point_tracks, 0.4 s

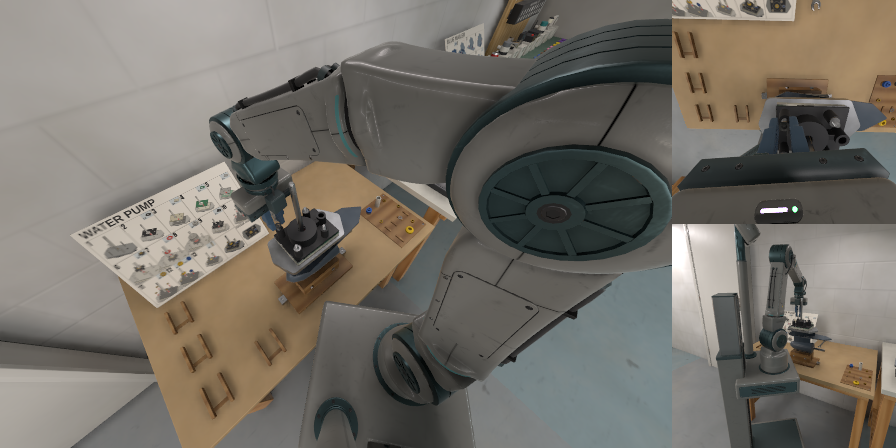R -139 -5 514, 0 58 82, 66 -61 44, 15. Base. Head 9 55. Camera 740, 0 -58 -82
0: (260.5, 182.8, 0.417)
1: (268.5, 225.4, 0.507)
2: (280.4, 216.1, 0.522)
base: (0.000, 0.000, 0.000)
head: (0.153, 0.958)

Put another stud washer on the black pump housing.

0: (260.6, 183.4, 0.418)
1: (269.1, 225.4, 0.509)
2: (280.0, 216.9, 0.523)
